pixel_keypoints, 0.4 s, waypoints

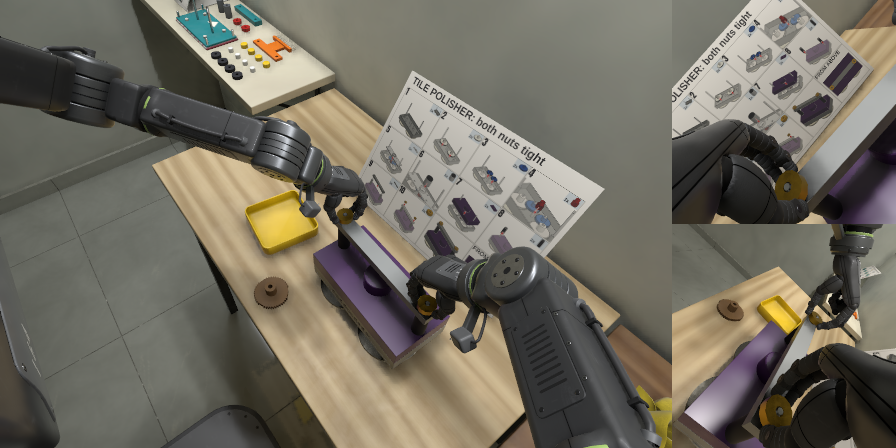R 138 120 612, 0 62 79, -58 -64 50, 24, tips 13 21 104, 20 57 106, 5 58 105, -8 34 48, -18 34 44. L 16 -16 720, 0 62 79, -90 35 -28, 22, tips 13 -21 104, 21 -56 106, 5 -56 105, -8 -34 49, -18 -34 44. Base. Camera 724, 0 -62 -79

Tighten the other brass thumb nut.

R607552500596628507584607494t499512497i499492498m500495498r500501499l500502499 L510412500500487505515482495t499484496i498509497m501507497r500499499l500500499 B500500500
